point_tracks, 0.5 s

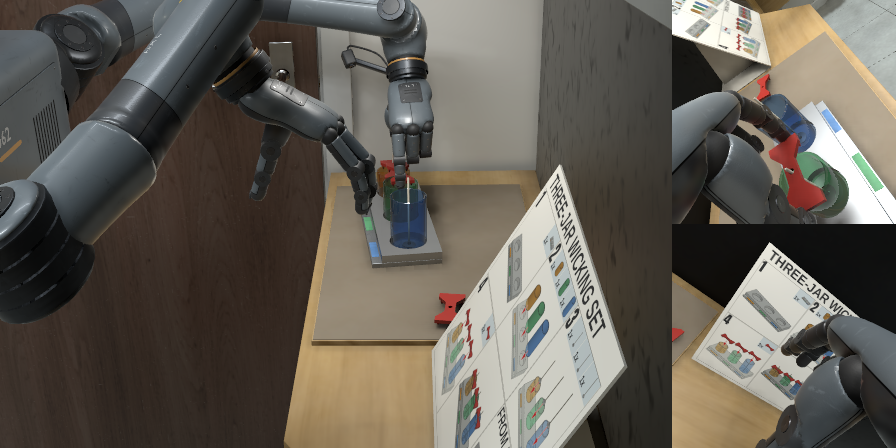R -27 -37 1144, 4 90 44, 99 2 -14, 96, tips 17 -13 122, 29 106 123, 6 107 125, -18 107 121. L 105 -87 1633, 4 90 44, -9 -43 90, 45, tips 17 -5 124, 27 -89 125, 6 -45 65, -13 -42 58. Base. Camera 753, -4 -90 -44
0: (304.3, 84.7, 1.092)
1: (258.3, 188.5, 1.152)
2: (362.9, 190.3, 1.136)
3: (0.017, -0.013, 0.122)
4: (0.029, 0.106, 0.123)
5: (0.006, 0.107, 0.125)
6: (-0.018, 0.107, 0.121)
10: (401.4, 94.3, 1.580)
11: (399.3, 159.7, 1.662)
12: (405.5, 175.7, 1.603)
13: (0.017, -0.005, 0.124)
14: (0.027, -0.089, 0.125)
15: (0.006, -0.045, 0.065)
16: (-0.013, -0.042, 0.058)
base: (0.000, 0.000, 0.000)

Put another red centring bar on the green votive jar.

0: (304.3, 84.6, 1.092)
1: (258.3, 188.4, 1.152)
2: (362.9, 190.2, 1.137)
10: (401.6, 103.7, 1.587)
11: (400.3, 170.0, 1.662)
12: (405.1, 182.7, 1.616)
13: (0.018, -0.007, 0.124)
14: (0.027, -0.087, 0.125)
